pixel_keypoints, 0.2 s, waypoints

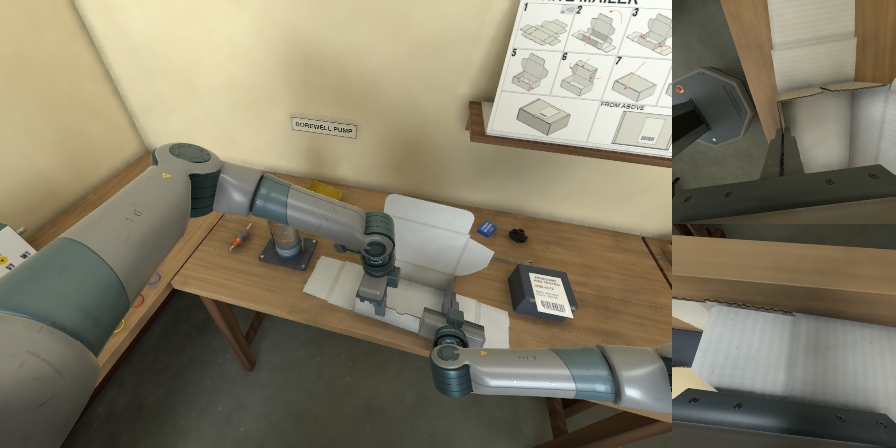R 297 190 787, 33 -31 89, -93 -26 25, 2. L 110 209 741, 14 73 67, 36 -66 66, 2. Base. Camera 729, 0 -71 -71

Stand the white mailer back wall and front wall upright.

R612650505614610506609607503 L541581501547610518540642483 B500500500
